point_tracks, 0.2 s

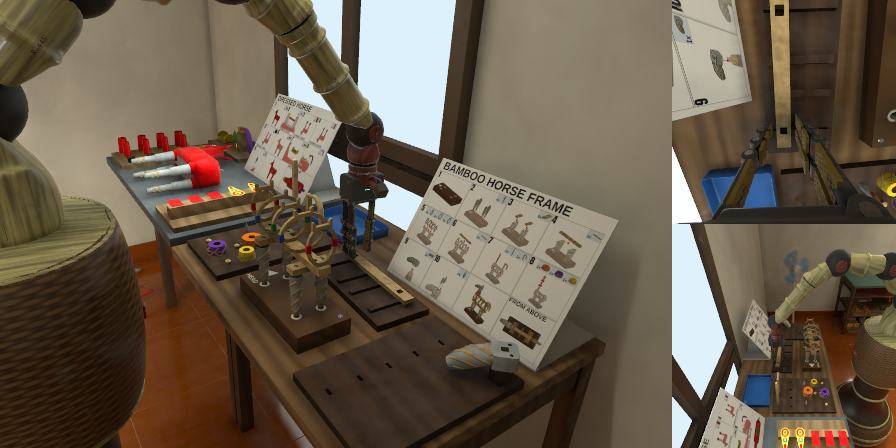R 54 50 1167, -3 91 41, -86 18 -47, 37. Base. Camera 1320, 2 -91 -42
0: (360.0, 197.1, 1.118)
1: (367.4, 241.7, 1.181)
2: (347.3, 246.5, 1.154)
base: (0.000, 0.000, 0.000)

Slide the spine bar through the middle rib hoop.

0: (359.9, 202.0, 1.122)
1: (367.3, 245.9, 1.185)
2: (347.1, 250.8, 1.159)
